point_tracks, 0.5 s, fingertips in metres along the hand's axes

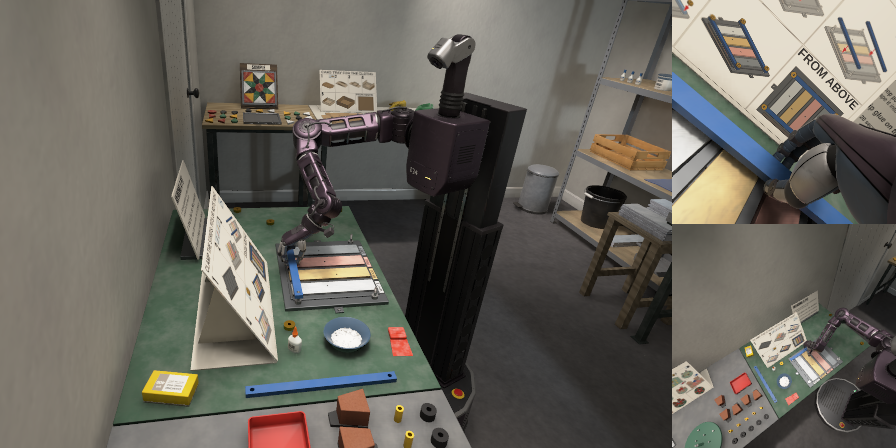R -131 110 1322, -10 89 45, -98 0 -22, 17, tips 13 23 105, 19 52 106, 5 53 105, -8 36 47, -18 35 42. Base. Camera 765, 7 -88 -46
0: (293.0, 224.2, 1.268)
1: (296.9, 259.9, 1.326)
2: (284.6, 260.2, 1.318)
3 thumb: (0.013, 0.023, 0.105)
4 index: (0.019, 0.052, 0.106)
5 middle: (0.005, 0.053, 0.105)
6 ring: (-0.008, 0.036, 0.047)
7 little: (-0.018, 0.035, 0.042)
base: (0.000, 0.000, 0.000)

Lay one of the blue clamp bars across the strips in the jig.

0: (293.0, 228.0, 1.274)
1: (294.5, 263.5, 1.330)
2: (287.0, 263.7, 1.325)
3 thumb: (0.015, 0.042, 0.098)
4 index: (0.018, 0.042, 0.102)
5 middle: (0.005, 0.044, 0.102)
6 ring: (-0.008, 0.035, 0.048)
